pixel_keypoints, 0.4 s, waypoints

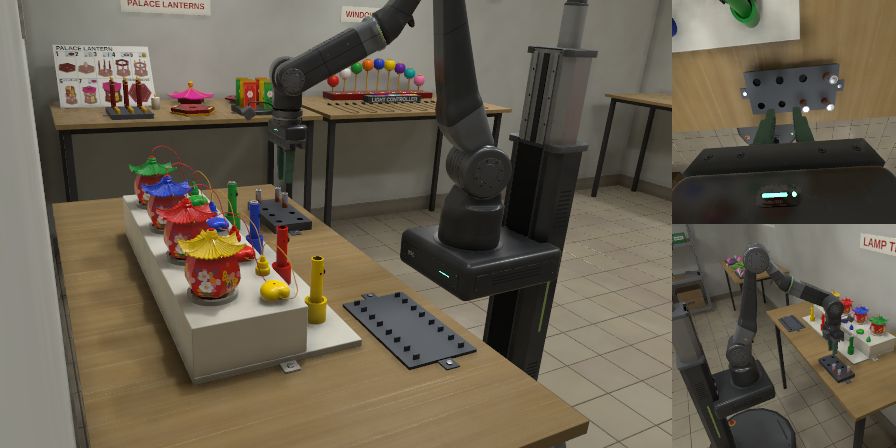R -116 -109 1312, -5 94 34, -46 -32 83, 24. Base. Camera 460, 5 -94 -34

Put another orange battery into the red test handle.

R449356536452435536445427535
